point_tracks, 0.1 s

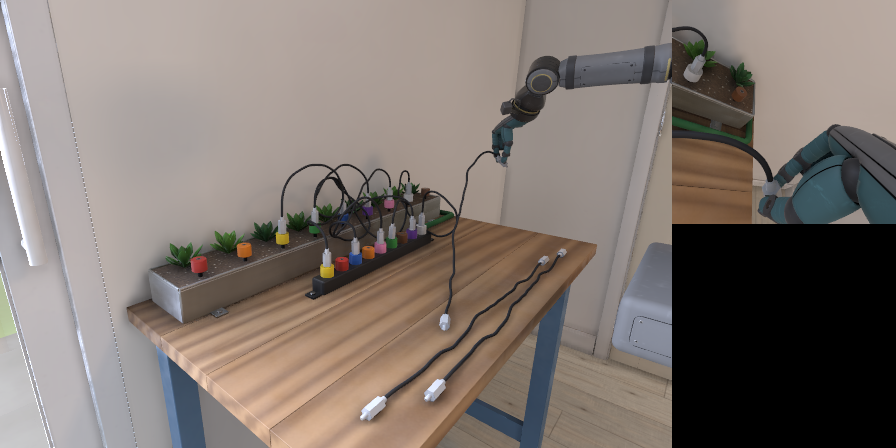R 415 -165 1006, 3 96 29, -20 -28 94, 3, tips 13 28 105, 14 50 106, 6 38 53. Base. Camera 354, -1 -95 -30
0: (504.8, 107.6, 0.972)
1: (503.1, 157.9, 0.995)
2: (497.7, 156.7, 1.017)
3: (0.013, 0.028, 0.105)
4: (0.014, 0.050, 0.106)
5: (0.006, 0.038, 0.053)
base: (0.000, 0.000, 0.000)

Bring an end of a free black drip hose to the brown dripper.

0: (501.7, 107.2, 0.994)
1: (490.9, 155.9, 1.019)
2: (487.7, 154.9, 1.038)
3: (0.014, 0.041, 0.101)
4: (0.015, 0.038, 0.102)
5: (0.006, 0.037, 0.053)
